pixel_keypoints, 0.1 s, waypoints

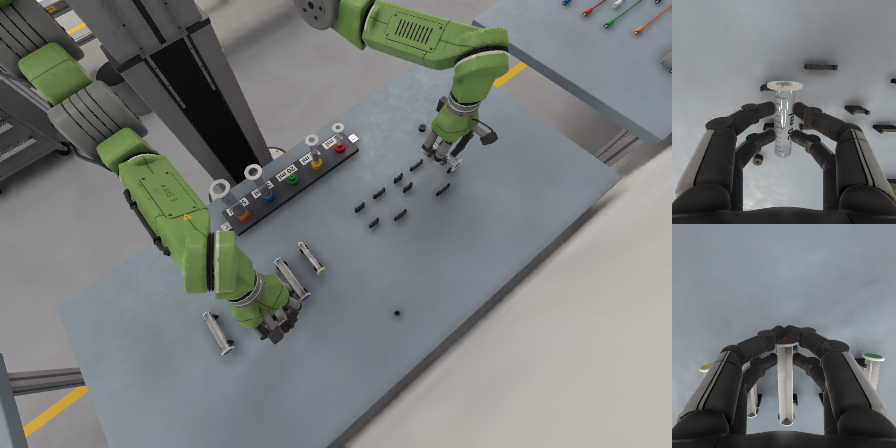R -104 186 596, 23 55 80, -79 59 -17, 0, tips 18 -5 147, 18 7 147, -18 16 147, -18 -14 147. L 256 -171 719, 8 39 92, -79 59 -18, 16, tips 18 16 145, 18 -16 145, -18 -16 145, -18 16 145. Base. Camera 675, -7 -37 -93

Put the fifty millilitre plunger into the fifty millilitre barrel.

R417562445461611416450625414t500503499i500494498m500494498r500507498 L588327400579397409586389405t500484493i500525488m500524489r500476488 B500500500
